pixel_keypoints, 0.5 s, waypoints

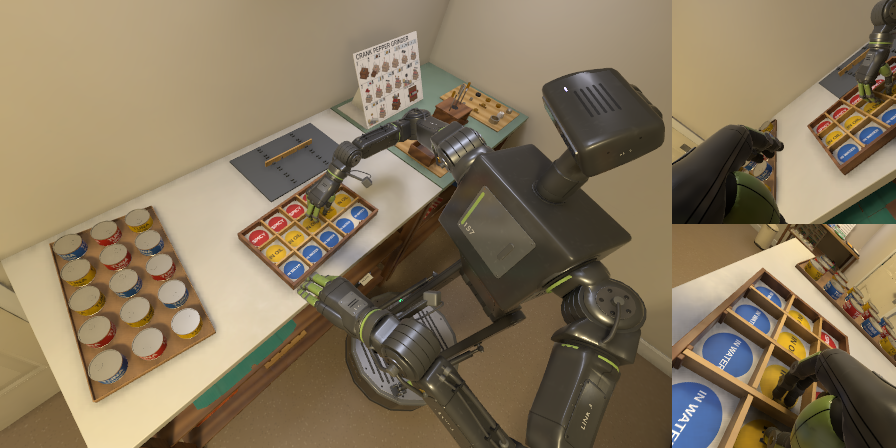R -53 -30 1051, -15 61 77, -69 49 -53, 29, tips 15 25 124, 24 68 126, 6 69 125, -9 40 63, -21 38 58. L -7 161 639, -30 38 87, 61 78 -13, 96, tips 15 12 123, 21 -106 124, 4 -106 125, -13 -107 122, -28 -104 102. Base. Camera 851, 12 -59 -80

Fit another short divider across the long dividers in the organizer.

R489444488487477487480485492t500500501i500500500m500500500r499500502l500501501 L516601500 B500500500
